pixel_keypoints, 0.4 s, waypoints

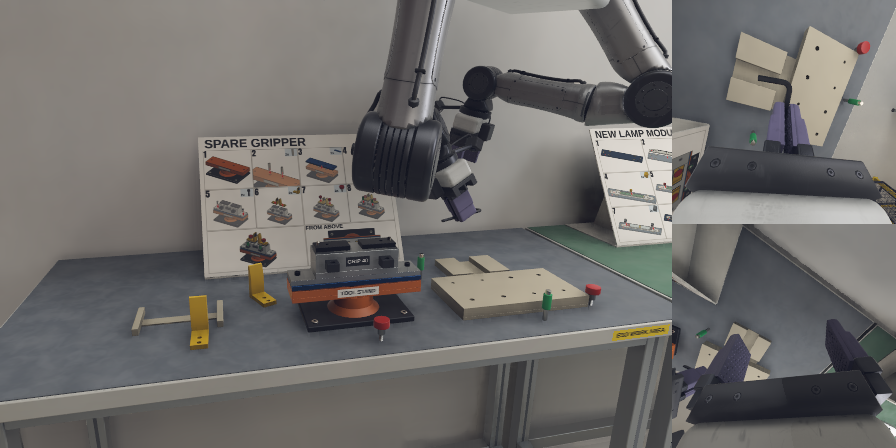R 290 -151 1162, -18 90 40, 58 -23 78, 94. L 247 -24 973, 48 83 27, 36 9 -93, 5. Base. Camera 392, 0 -96 -28

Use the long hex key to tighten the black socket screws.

R639325500614406500632397500 L627432540643515550639510544
